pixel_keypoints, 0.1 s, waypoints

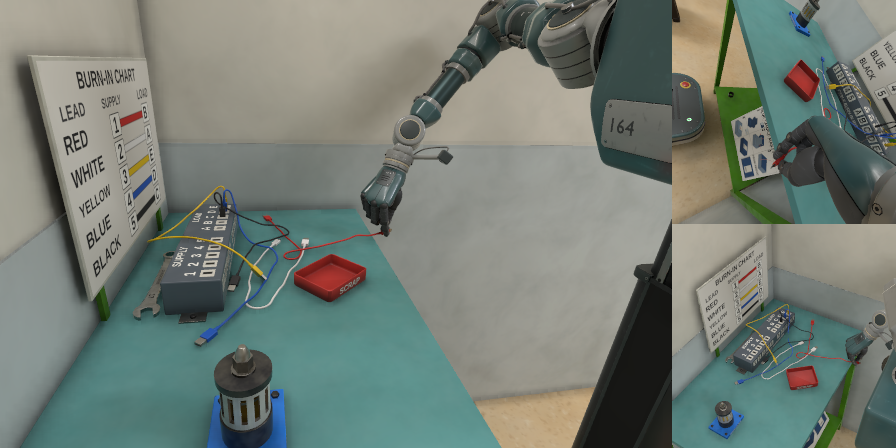R 112 12 880, 0 86 51, -61 40 -68, 0, tips 10 41 123, 23 51 125, 6 45 63, -10 43 56, -22 41 51. Base. Camera 1194, 4 -92 -39

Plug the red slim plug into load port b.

R548441501546509501542515501t507514495i496485493m500500501r500500500l501500500 B500500500
